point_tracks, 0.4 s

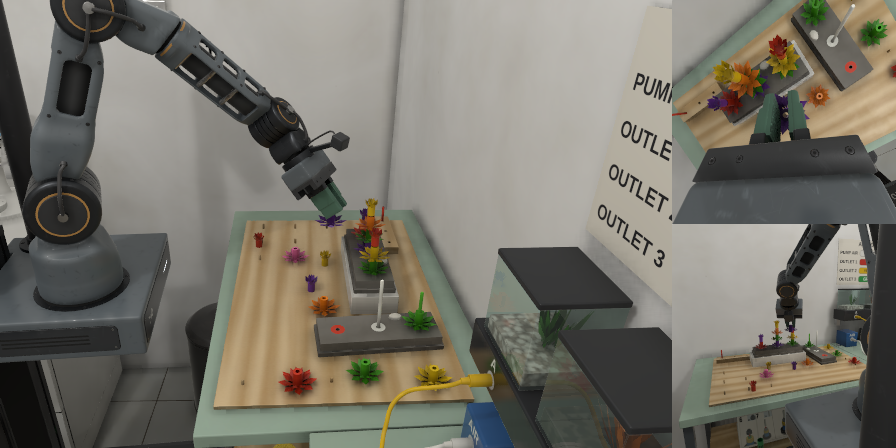R -5 -32 986, 58 80 16, -35 42 -84, 13. Base. Camera 613, 3 -89 -45
0: (294.7, 152.9, 0.967)
1: (335.6, 202.3, 1.000)
2: (329.4, 209.2, 0.972)
base: (0.000, 0.000, 0.000)

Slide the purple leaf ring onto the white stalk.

0: (319.8, 170.4, 0.898)
1: (358.9, 228.7, 0.910)
2: (352.8, 233.1, 0.895)
